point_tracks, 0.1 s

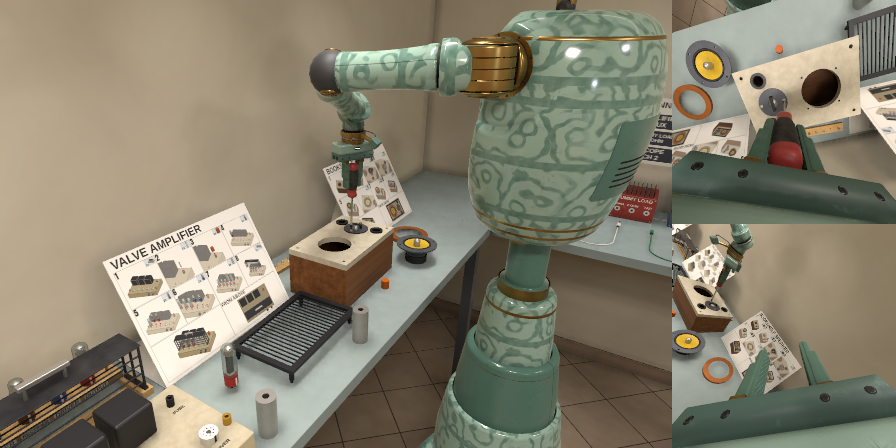R 531 -414 1606, -99 14 6, -13 -97 21, 42. L 46 -118 1378, -1 92 40, -87 19 -46, 29. Base. Camera 735, 0 -92 -40
0: (529.6, 93.7, 1.600)
1: (495.3, 107.9, 1.600)
2: (491.6, 90.9, 1.613)
10: (351.9, 140.7, 1.330)
11: (343.8, 183.1, 1.367)
12: (358.2, 180.5, 1.389)
base: (0.000, 0.000, 0.000)

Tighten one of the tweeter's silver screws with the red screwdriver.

0: (529.6, 93.7, 1.600)
1: (495.3, 108.0, 1.600)
2: (491.6, 91.0, 1.613)
10: (351.7, 140.7, 1.327)
11: (349.1, 182.8, 1.368)
12: (352.5, 180.8, 1.384)
